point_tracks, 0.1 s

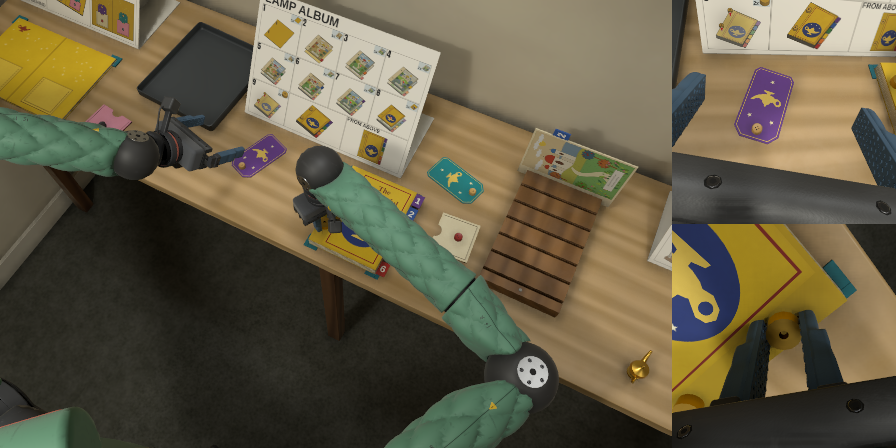R -25 -4 1307, 3 46 89, -85 47 -22, 24. L -241 -180 1245, 57 -27 77, 74 59 -33, 110. Base. Camera 1193, -3 -46 -89
0: (320.9, 192.7, 1.200)
1: (332.2, 216.3, 1.311)
2: (314.8, 225.9, 1.302)
10: (171.5, 145.6, 1.152)
11: (238.8, 152.8, 1.224)
12: (196.2, 118.3, 1.267)
base: (0.000, 0.000, 0.000)

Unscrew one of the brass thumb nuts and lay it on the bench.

0: (320.4, 192.6, 1.198)
1: (334.8, 214.6, 1.311)
2: (311.4, 227.5, 1.298)
10: (171.4, 145.6, 1.152)
11: (238.7, 152.8, 1.223)
12: (196.1, 118.4, 1.267)
